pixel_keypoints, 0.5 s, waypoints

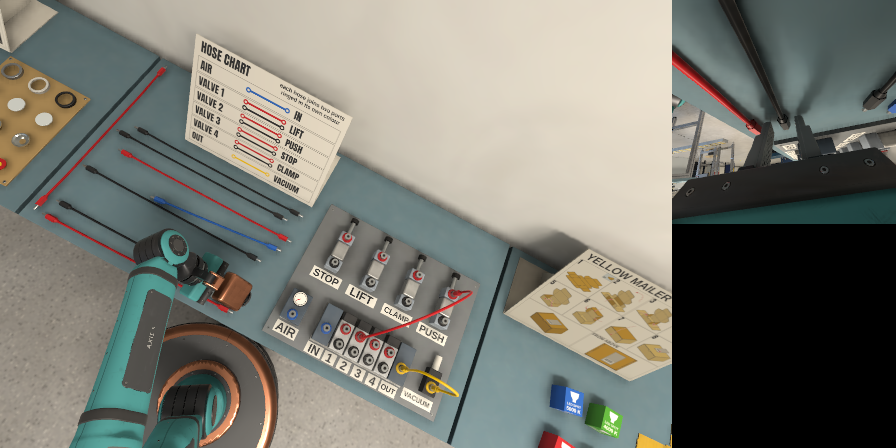R -269 180 899, 44 54 72, 45 -82 34, 30. Base. Camera 961, 17 -30 -94

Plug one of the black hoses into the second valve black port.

R362572502393608507397597497 B500500500
